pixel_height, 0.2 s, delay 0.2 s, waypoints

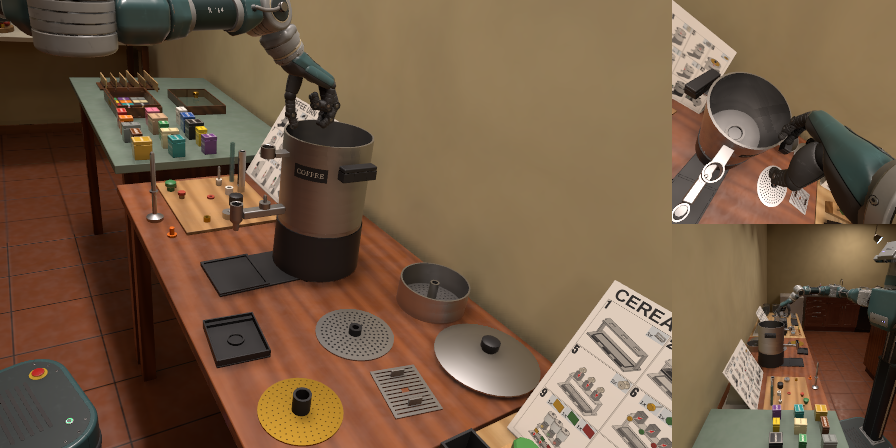R -23 276 986, 2 100 -1, 87 -2 49, 45, tips 15 17 124, 24 77 125, 7 77 125, -10 41 66, -22 39 59. Base. Camera 656, 5 45 89, 99 -12 0

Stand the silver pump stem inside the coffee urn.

R262105389499498502477t500511499i500490499m500490499r500500499l501500499 B500499500
